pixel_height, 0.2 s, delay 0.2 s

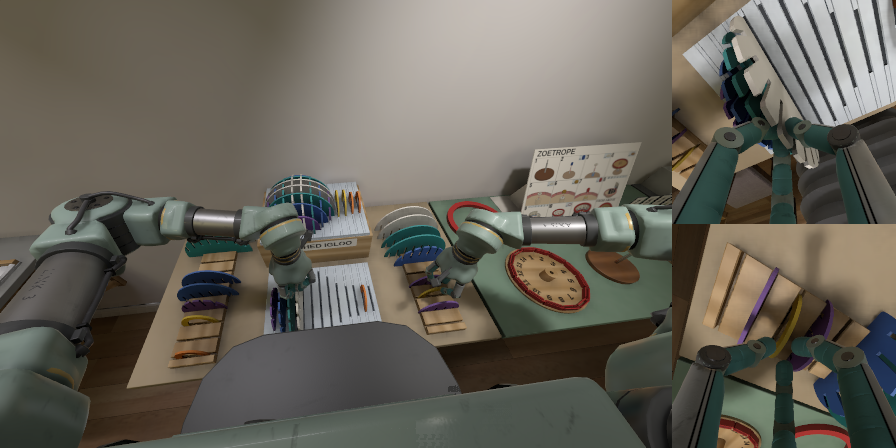R 300 591 289, 0 100 0, -11 0 99, 18, tips 0 -18 146, 15 9 147, -15 9 146. L -104 549 257, 0 100 -3, 99 1 12, 0, tips 0 9 145, 5 -5 144, -5 -6 144. Base. Camera 687, 0 75 66, 100 0 0

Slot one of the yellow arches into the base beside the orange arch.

R438286071500500500501t500501500i500500500m500500500 L296289122500500500540t500470477i467521465m532521465 B500500500
